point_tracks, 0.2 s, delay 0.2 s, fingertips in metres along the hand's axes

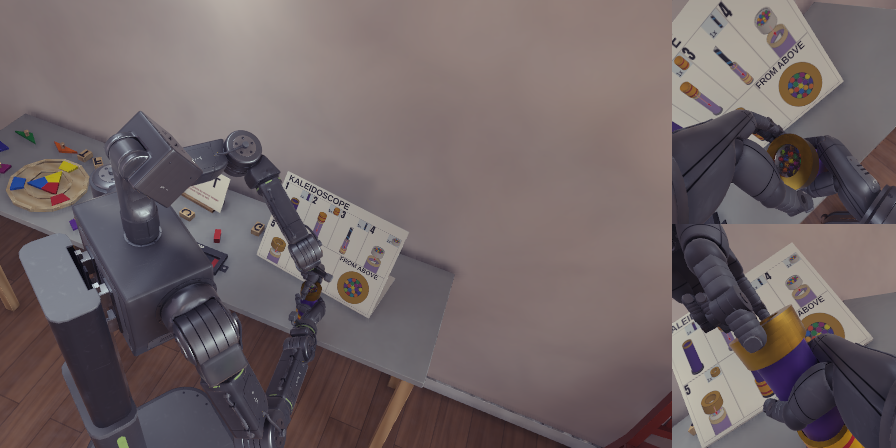R -90 204 1562, -45 -50 74, 89 -27 37, 11, tips 14 18 103, 17 45 103, 4 37 101, -9 42 101, -20 54 92. L -72 181 1495, -26 82 50, -41 38 -83, 67, tips 13 0 104, 20 -79 105, 5 -79 105, -9 -33 55, -18 -33 50. Base. Camera 2128, 14 -68 -72
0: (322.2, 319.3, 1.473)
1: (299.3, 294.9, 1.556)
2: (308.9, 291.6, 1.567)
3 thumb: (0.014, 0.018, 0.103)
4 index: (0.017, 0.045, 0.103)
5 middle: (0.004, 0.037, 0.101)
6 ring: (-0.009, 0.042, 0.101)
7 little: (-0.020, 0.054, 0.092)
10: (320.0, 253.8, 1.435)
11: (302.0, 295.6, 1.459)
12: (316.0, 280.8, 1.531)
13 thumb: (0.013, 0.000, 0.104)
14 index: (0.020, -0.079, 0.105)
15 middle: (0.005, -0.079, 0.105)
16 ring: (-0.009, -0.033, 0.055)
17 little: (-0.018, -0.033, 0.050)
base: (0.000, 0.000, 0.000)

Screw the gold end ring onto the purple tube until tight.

0: (321.8, 320.7, 1.475)
1: (300.6, 295.6, 1.560)
2: (306.9, 293.5, 1.567)
3 thumb: (0.013, 0.039, 0.099)
4 index: (0.017, 0.038, 0.101)
5 middle: (0.004, 0.037, 0.100)
6 ring: (-0.009, 0.038, 0.099)
7 little: (-0.033, 0.050, 0.091)
10: (310.9, 252.6, 1.433)
11: (313.0, 296.5, 1.465)
12: (304.8, 280.1, 1.525)
13 thumb: (0.013, -0.006, 0.104)
14 index: (0.020, -0.071, 0.105)
15 middle: (0.005, -0.071, 0.105)
16 ring: (-0.009, -0.033, 0.056)
17 little: (-0.018, -0.032, 0.050)
